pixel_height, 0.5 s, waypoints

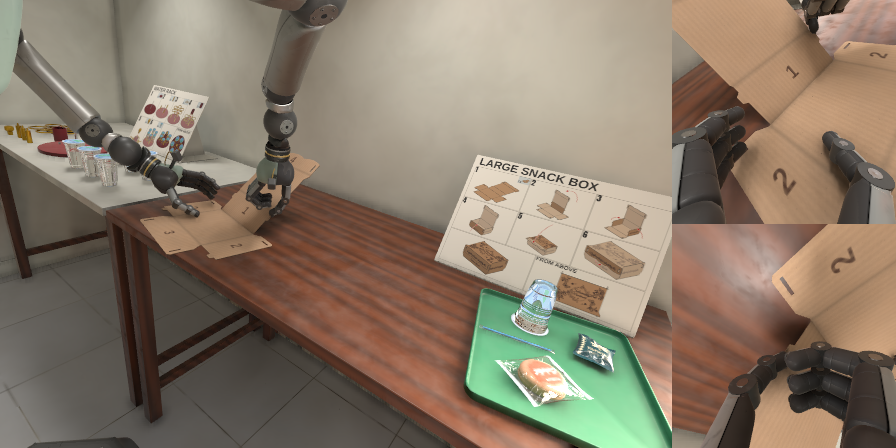R -126 336 851, -5 99 14, -99 -3 -14, 0, tips 0 -1 146, 23 11 108, 0 11 108, -23 11 108. L -337 367 941, 86 51 4, -13 30 -94, 89, tips 0 54 145, 23 -52 147, 0 -52 147, -23 -52 147. Base. Camera 400, 5 38 92, 99 -13 0

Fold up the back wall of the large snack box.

R260206076523499475500t500519488i500500500m500500500r500500500 L202203023503499501508t500507499i500500500m500500500r500500500 B500500500
